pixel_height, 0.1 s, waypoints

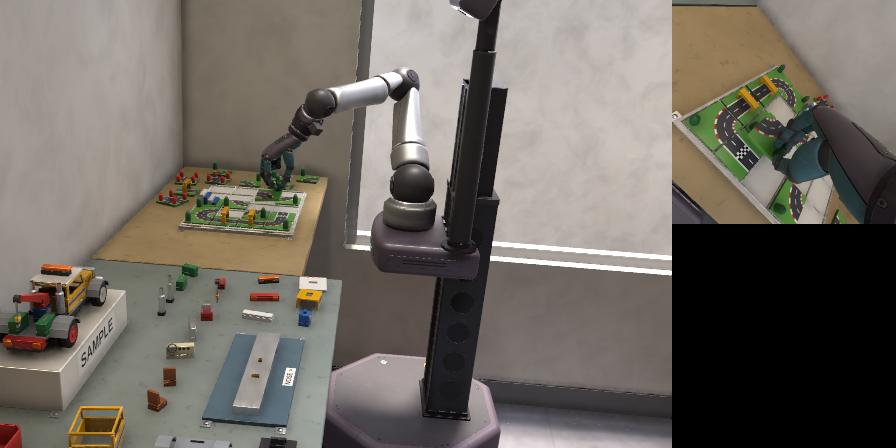R -119 527 1735, 5 100 6, -98 6 -21, 7, tips 15 35 124, 23 57 125, 6 58 125, -10 42 59, -21 40 54. Base. Camera 623, 2 34 94, 100 -6 0

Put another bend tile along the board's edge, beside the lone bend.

R293178096502500497493t500504499i499498499m500498499r500499500l500500501 B500500500
